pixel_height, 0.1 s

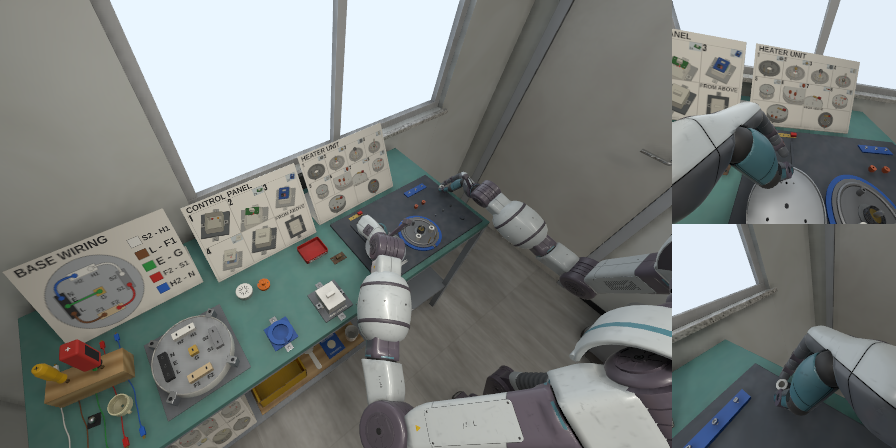R 532 997 1043, -59 72 37, 53 0 85, 6, tips 21 37 153, 24 73 155, 9 54 92. L 189 905 712, 42 76 49, 76 0 -65, 2, tips 21 -42 153, 24 -74 155, 9 -54 92. Base. Camera 1034, 3 78 63, 100 -3 0

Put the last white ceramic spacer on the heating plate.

R443184049500500500494t502512497i502489497m500499496 L377228129t500500500i500500500m500500500 B500500500
